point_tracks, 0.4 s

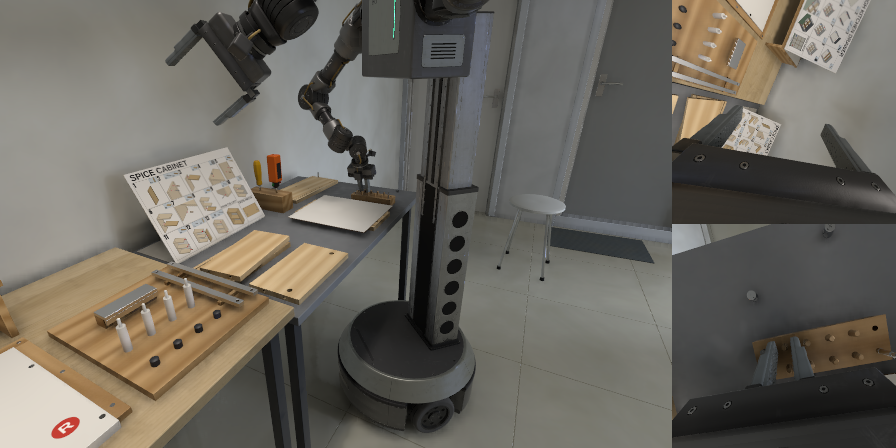R 125 -151 1556, 19 74 65, 88 17 -45, 20. L -239 -233 622, -80 49 35, -59 -77 -25, 110. Base. Camera 1279, -3 -91 -40
0: (359.8, 165.0, 1.478)
1: (359.5, 187.6, 1.565)
2: (367.9, 188.8, 1.547)
10: (246.2, 42.6, 0.580)
11: (171.1, 55.6, 0.606)
12: (222.1, 120.3, 0.638)
base: (0.000, 0.000, 0.000)

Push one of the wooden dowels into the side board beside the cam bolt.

0: (359.7, 164.8, 1.478)
1: (361.6, 187.8, 1.560)
2: (365.8, 188.3, 1.551)
10: (246.2, 42.7, 0.580)
11: (171.0, 55.7, 0.605)
12: (222.1, 120.4, 0.638)
